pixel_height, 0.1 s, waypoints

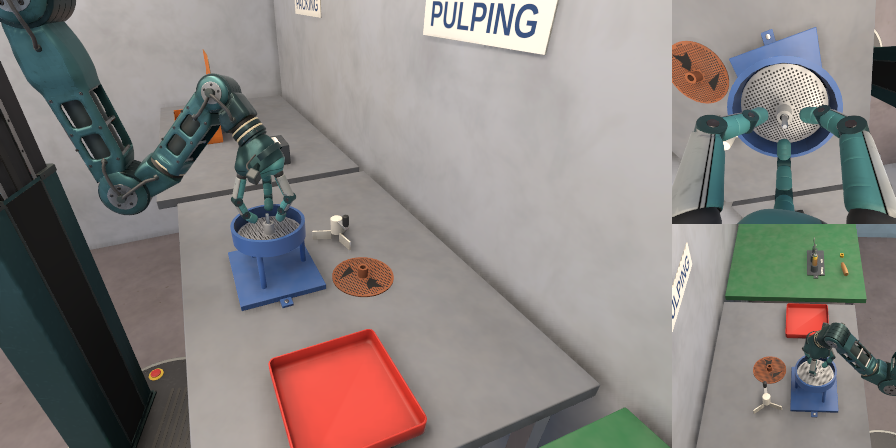R -150 391 694, 1 100 0, -90 1 44, 44, tips 0 -30 152, 26 15 152, -26 15 152. Camera 548, -1 52 85, 100 2 0

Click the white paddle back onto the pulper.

R281195177500491500502t500500500i500500500m499500500
